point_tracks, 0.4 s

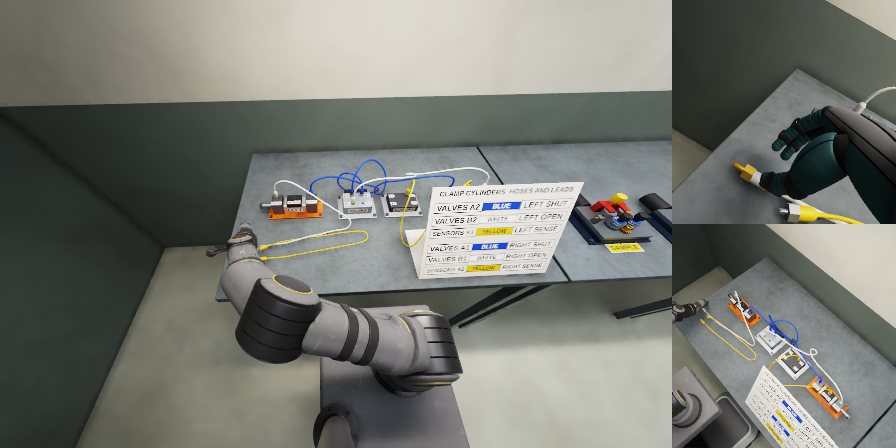R -311 56 754, -35 46 82, -2 -87 49, 24, tips 13 21 104, 20 58 105, 5 58 105. Base. Camera 1544, 0 -59 -81
0: (242.9, 223.4, 0.656)
1: (241.3, 245.9, 0.743)
2: (243.7, 233.9, 0.765)
3: (0.013, 0.021, 0.104)
4: (0.020, 0.058, 0.105)
5: (0.005, 0.058, 0.105)
base: (0.000, 0.000, 0.000)

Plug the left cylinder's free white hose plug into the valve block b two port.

0: (244.4, 230.1, 0.687)
1: (242.6, 251.0, 0.774)
2: (244.9, 239.3, 0.795)
3: (0.013, 0.020, 0.105)
